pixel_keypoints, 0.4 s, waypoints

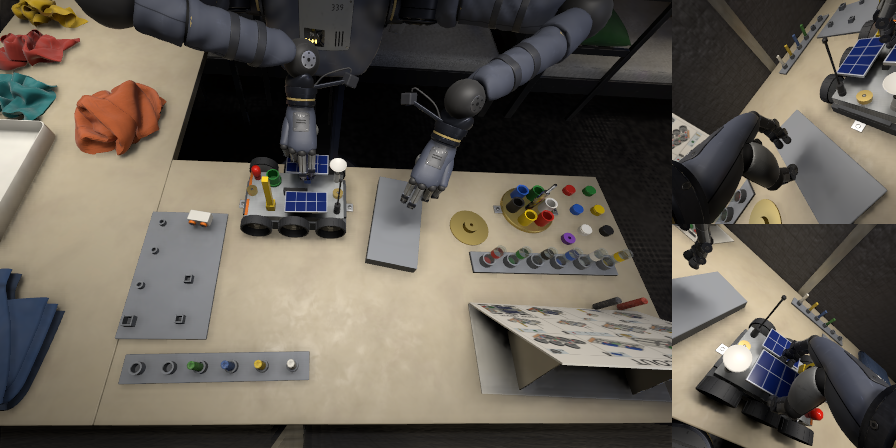R -68 -145 757, -7 44 89, 0 90 -44, 52, tips 15 13 124, 23 79 125, 7 79 125, -10 43 56, -22 41 51. L 176 -73 739, -7 46 89, 41 -79 44, 32, tips 15 -23 124, 24 -70 125, 6 -70 125, -10 -40 66, -21 -39 60. Base. Camera 744, 6 -46 -89

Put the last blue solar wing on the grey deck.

R470358510471397504470425513t500512499i500495499m500493498r500500500l501499501 L591403500577441498571463502t500500500i500500500m500500500r500500500l500500500 B500500500
